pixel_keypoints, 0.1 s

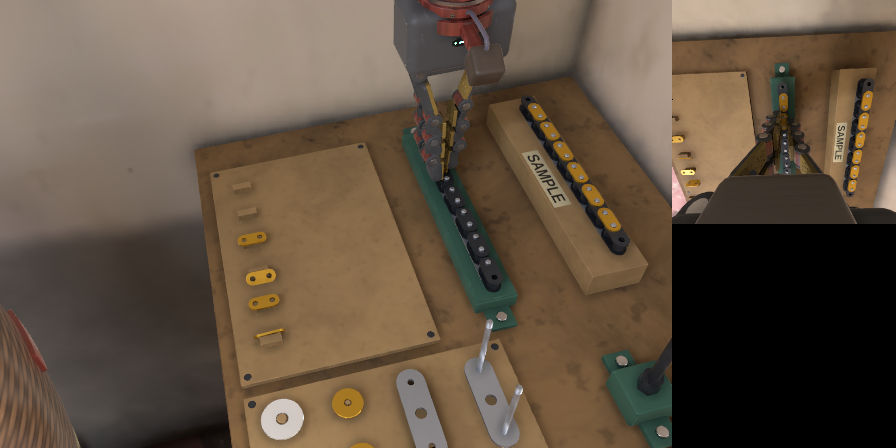R 107 -74 670, 6 64 77, 97 -21 10, 7. Base. Camera 1281, -6 -64 -76

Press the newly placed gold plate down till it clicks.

R607268519584414515613405516 B500500500
